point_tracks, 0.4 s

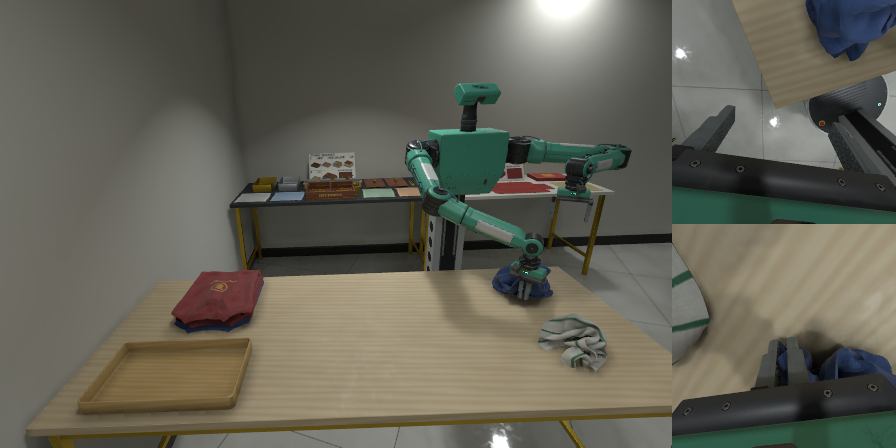R 706 269 1344, 3 94 34, -71 -22 67, 8. L 968 -28 1486, 4 94 34, -88 -13 46, 110. Base. Camera 797, -3 -94 -35
0: (527.7, 265.7, 1.303)
1: (526.8, 295.8, 1.334)
2: (518.8, 293.1, 1.353)
10: (573.2, 188.1, 1.445)
11: (549.7, 214.3, 1.516)
12: (586.5, 218.2, 1.456)
base: (0.000, 0.000, 0.000)

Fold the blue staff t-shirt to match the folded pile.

0: (523.5, 245.3, 1.274)
1: (522.7, 276.5, 1.305)
2: (515.2, 274.5, 1.321)
10: (573.1, 188.1, 1.446)
11: (549.6, 214.2, 1.517)
12: (586.4, 218.1, 1.456)
